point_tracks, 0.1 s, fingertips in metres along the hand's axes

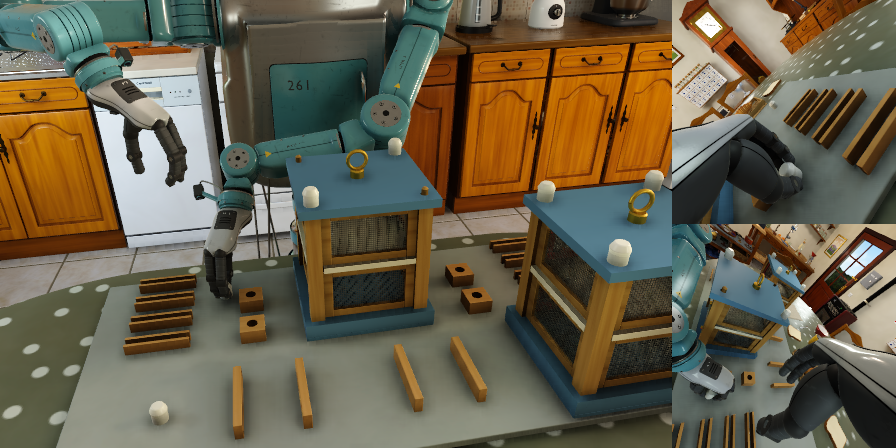R -268 -81 813, 3 88 48, 86 22 -45, 61, tips 15 9 125, 21 84 125, 4 84 125. L -199 111 963, 1 95 32, 10 -32 94, 17, tips 15 -29 125, 21 -61 126, 4 -61 126. Base. Camera 591, -3 -88 -48
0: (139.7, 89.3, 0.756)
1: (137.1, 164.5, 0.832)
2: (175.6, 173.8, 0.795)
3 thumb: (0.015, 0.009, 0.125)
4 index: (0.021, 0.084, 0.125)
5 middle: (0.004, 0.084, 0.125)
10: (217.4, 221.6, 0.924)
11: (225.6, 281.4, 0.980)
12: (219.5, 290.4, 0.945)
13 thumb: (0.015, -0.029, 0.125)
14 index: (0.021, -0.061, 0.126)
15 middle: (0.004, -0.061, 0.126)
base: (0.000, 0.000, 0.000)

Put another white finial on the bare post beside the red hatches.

0: (139.8, 89.3, 0.756)
1: (137.0, 164.4, 0.832)
2: (175.8, 173.8, 0.795)
4 index: (0.021, 0.085, 0.125)
5 middle: (0.004, 0.085, 0.125)
10: (217.9, 204.6, 0.910)
11: (224.5, 268.1, 0.958)
12: (220.3, 272.9, 0.939)
13 thumb: (0.016, -0.040, 0.122)
14 index: (0.021, -0.056, 0.124)
15 middle: (0.004, -0.059, 0.125)
